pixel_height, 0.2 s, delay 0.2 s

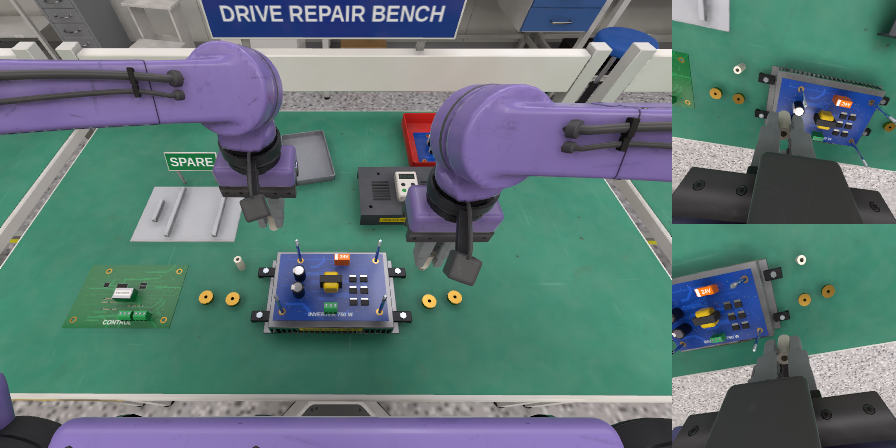R 130 377 206, 1 100 0, 100 -1 0, 14. L -100 378 274, -1 100 0, 100 1 0, 14. Base. Head 0 56. Camera 573, 0 82 57, 100 0 0

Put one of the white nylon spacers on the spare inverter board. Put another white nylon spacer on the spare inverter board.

R390281181499500501495 L292221179500500499495 B500500500 E500500
